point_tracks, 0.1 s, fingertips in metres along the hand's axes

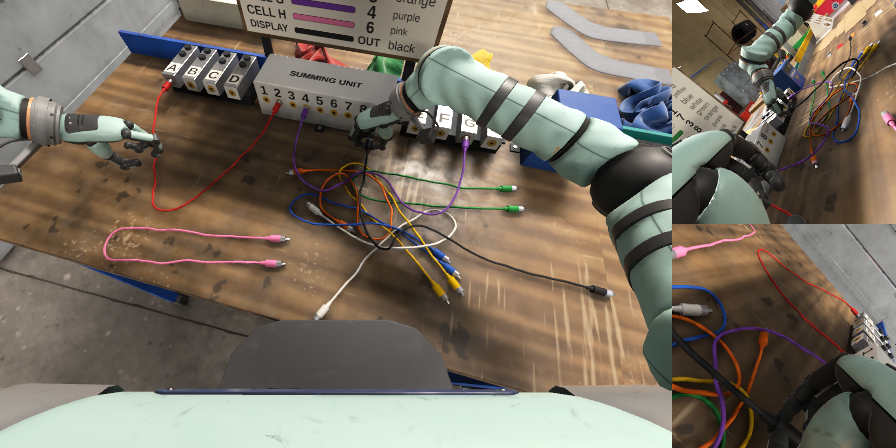R 66 -158 597, 0 45 89, -97 -23 12, 2, tips 13 28 90, 15 48 92, 5 37 52. L -319 -109 490, 28 36 89, -91 38 14, 13, tips 14 -21 90, 14 -58 91, 5 -36 62. Base. Head 0 57. Camera 529, 0 -46 -89
0: (373.6, 99.3, 0.490)
1: (371.8, 148.6, 0.595)
2: (361.7, 146.5, 0.598)
3 thumb: (0.013, 0.028, 0.090)
4 index: (0.015, 0.048, 0.092)
5 middle: (0.005, 0.037, 0.052)
10: (72.3, 109.7, 0.384)
11: (141.4, 163.5, 0.493)
12: (157.3, 155.5, 0.488)
13 thumb: (0.014, -0.021, 0.090)
14 index: (0.014, -0.058, 0.091)
15 middle: (0.005, -0.036, 0.062)
base: (0.000, 0.000, 0.000)
head: (0.002, 1.000)

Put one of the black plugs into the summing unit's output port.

0: (374.4, 100.7, 0.505)
1: (372.0, 148.6, 0.610)
2: (362.8, 146.7, 0.613)
3 thumb: (0.016, 0.047, 0.079)
4 index: (0.020, 0.029, 0.077)
10: (72.0, 109.8, 0.383)
11: (141.2, 163.6, 0.492)
12: (157.1, 155.6, 0.488)
